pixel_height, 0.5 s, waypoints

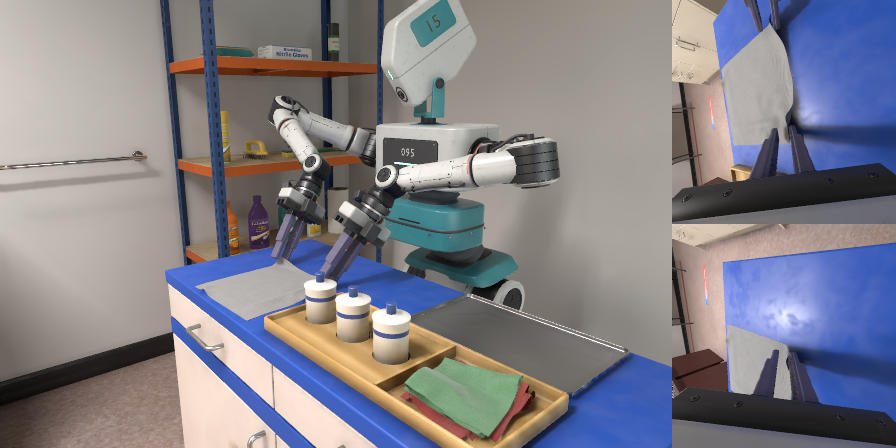R -147 376 1194, -36 81 -46, 66 57 49, 20. L -25 377 1029, -57 81 -17, 66 57 49, 20. Base. Camera 404, 0 24 97, 100 1 0

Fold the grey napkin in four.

R284242057500500500500 L334264056 B500500500
